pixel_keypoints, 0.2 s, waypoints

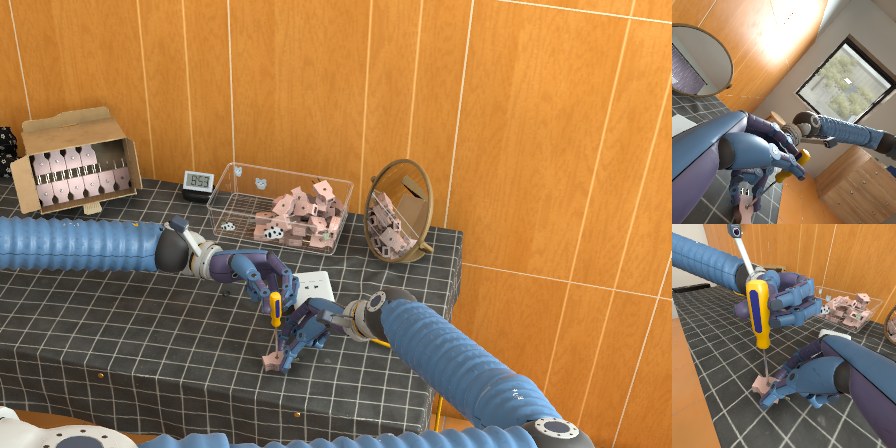R -85 219 1787, -64 69 34, -26 -61 74, 15, tips 17 19 145, 15 61 142, 7 37 67, -9 32 59. L -100 127 1715, 43 59 -68, -90 28 -33, 13, tips 17 -27 145, 24 -55 142, 7 -55 143, -9 -29 61. Camera 1936, 3 -77 -64

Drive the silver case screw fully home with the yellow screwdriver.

R494623500450701503447688497t497509501i501491497m500500499r500500500 L411548501431620502442615499t502470497i497515494m498513493r500500500
